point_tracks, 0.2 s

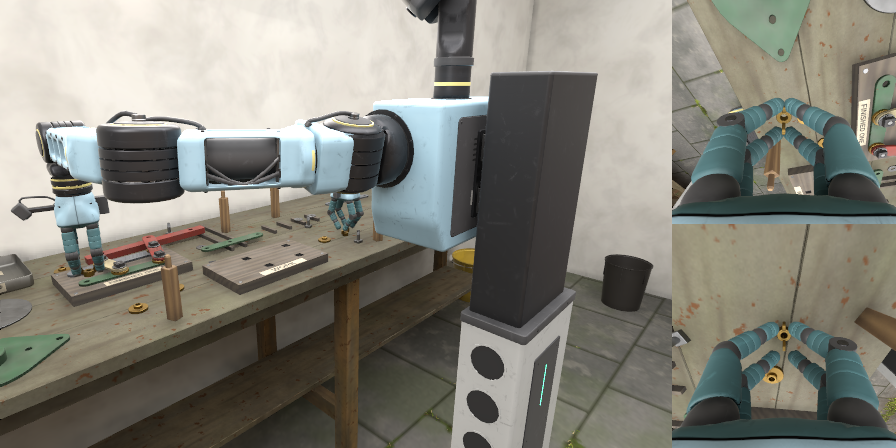R 29 1 1355, 0 95 30, 80 18 -57, 9, tips 19 -13 131, 19 12 131, -19 12 131, -19 -12 131. L -447 74 803, 1 95 30, -48 -26 84, 0, tips 19 7 130, 19 -7 131, -19 -8 131, -19 7 131. Base. Camera 1262, 0 -95 -30
0: (344.6, 184.5, 1.319)
1: (340.6, 222.4, 1.363)
2: (348.3, 224.1, 1.347)
3: (0.019, -0.013, 0.131)
4: (0.019, 0.012, 0.131)
5: (-0.019, 0.012, 0.131)
6: (-0.019, -0.012, 0.131)
10: (74.3, 199.4, 0.767)
11: (86.7, 262.2, 0.812)
12: (86.8, 266.0, 0.795)
13: (0.019, 0.007, 0.130)
14: (0.019, -0.007, 0.131)
15: (-0.019, -0.008, 0.131)
16: (-0.019, 0.007, 0.131)
base: (0.000, 0.000, 0.000)

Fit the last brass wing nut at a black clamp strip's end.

0: (344.7, 188.3, 1.322)
1: (340.6, 225.9, 1.367)
2: (348.4, 227.7, 1.350)
3: (0.019, -0.012, 0.131)
5: (-0.019, 0.013, 0.131)
6: (-0.019, -0.013, 0.131)
10: (74.3, 199.4, 0.767)
11: (86.7, 262.2, 0.812)
12: (86.9, 265.9, 0.795)
13: (0.019, -0.004, 0.125)
14: (0.019, 0.011, 0.122)
15: (-0.019, 0.011, 0.120)
16: (-0.019, -0.012, 0.120)
